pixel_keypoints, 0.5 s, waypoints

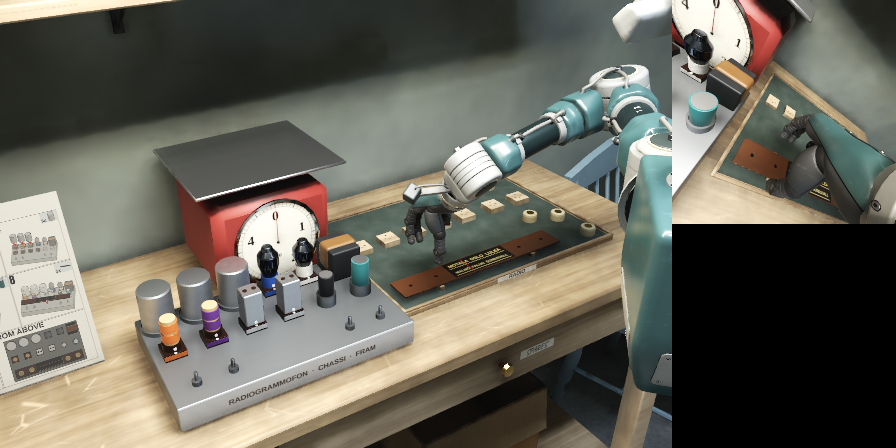R 168 42 1282, 2 87 49, -40 -44 80, 66, tips 15 7 125, 24 87 125, 6 87 125, -10 40 66, -21 39 59. Base. Camera 779, -3 -87 -49

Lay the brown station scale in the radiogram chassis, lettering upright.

R649445564659541562629511560t500500500i500500500m500500500r500500499l500500500 B500500500
